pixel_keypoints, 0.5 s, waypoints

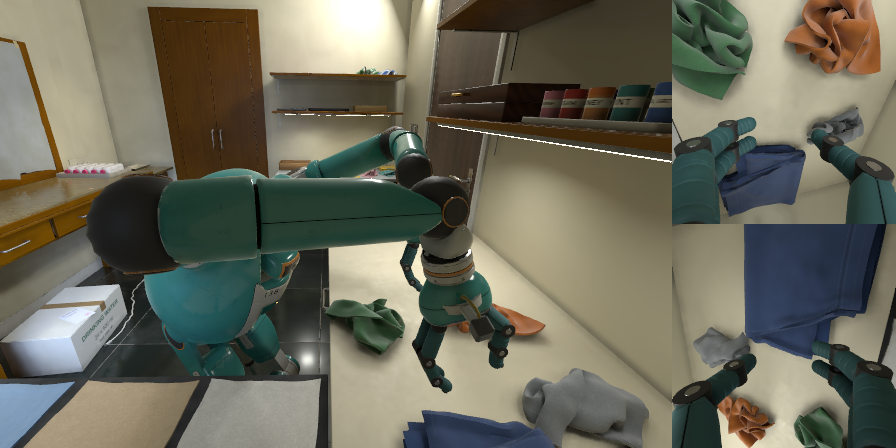R 181 196 418, 28 92 28, -96 30 -1, 61, tips 0 -39 145, 12 38 147, -12 39 147. L 213 117 657, 25 95 20, 97 -24 -7, 60, tips 0 39 146, 12 -38 147, -12 -38 146. Base. Camera 1347, 1 -93 -36

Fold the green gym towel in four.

R614599500655698500603722500t500500500i500500500m500500500 L586500500613573500580584500t500500500i500500500m500500500 B426492646
